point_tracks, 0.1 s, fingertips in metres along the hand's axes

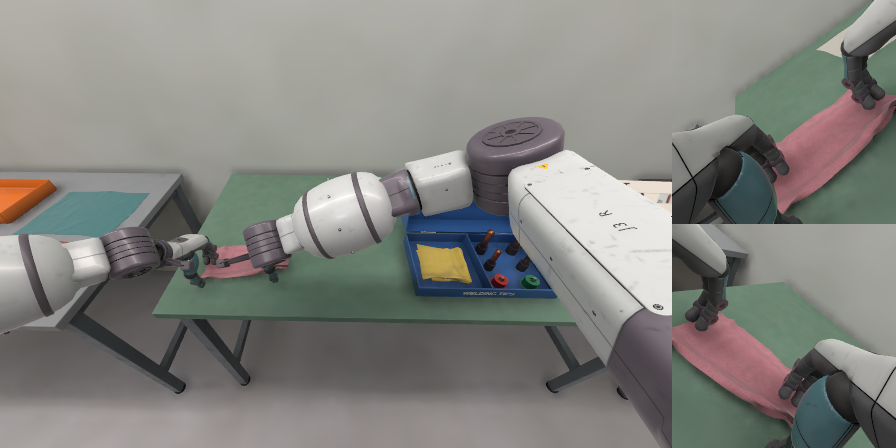R -183 124 745, 0 72 70, -21 -68 70, 55, tips 21 20 153, 30 95 155, 6 96 154. L -376 134 733, 0 71 70, -4 70 -71, 55, tips 21 -20 154, 30 -96 155, 6 -96 155. Base. Head 0 44. Camera 646, 0 -72 -69
0: (264.6, 237.6, 0.661)
1: (273.1, 275.8, 0.719)
2: (272.1, 255.4, 0.771)
3 thumb: (0.021, 0.020, 0.153)
4 index: (0.030, 0.095, 0.155)
5 middle: (0.006, 0.096, 0.154)
10: (187.8, 242.0, 0.649)
11: (199.4, 280.7, 0.706)
12: (209.9, 259.0, 0.760)
13 thumb: (0.021, -0.020, 0.154)
14 index: (0.030, -0.096, 0.155)
15 middle: (0.006, -0.096, 0.155)
base: (0.000, 0.000, 0.000)
head: (0.000, 0.767)

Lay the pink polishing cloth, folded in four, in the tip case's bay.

0: (263.6, 235.8, 0.652)
1: (272.3, 274.6, 0.710)
2: (271.3, 254.1, 0.762)
4 index: (0.029, 0.095, 0.155)
5 middle: (0.006, 0.095, 0.155)
10: (185.9, 239.9, 0.640)
11: (197.8, 279.2, 0.698)
12: (208.4, 257.5, 0.751)
